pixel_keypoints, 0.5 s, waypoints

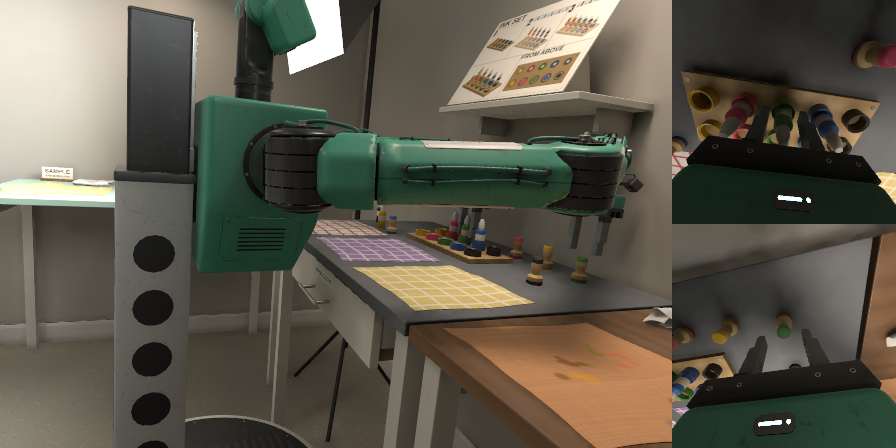R 548 50 944, -9 98 17, 32 19 -93, 52. L 367 22 1202, -9 98 17, 32 19 -93, 42. Base. Camera 1040, 8 -98 -17

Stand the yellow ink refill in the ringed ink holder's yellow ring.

R756452500732527500760538500 L624433488625500488611494489
